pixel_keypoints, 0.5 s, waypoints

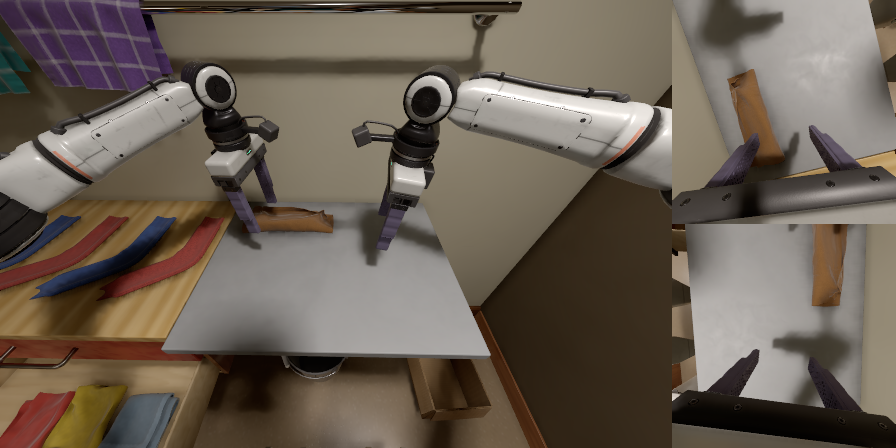R 103 5 485, -9 68 73, 18 -71 68, 90. L -171 -28 523, 8 70 71, -17 71 -69, 91. Base. Head 0 42. Camera 1196, 0 -74 -67

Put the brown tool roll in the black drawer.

R563436496545531499547477498 L407413500 B526501537 E501500
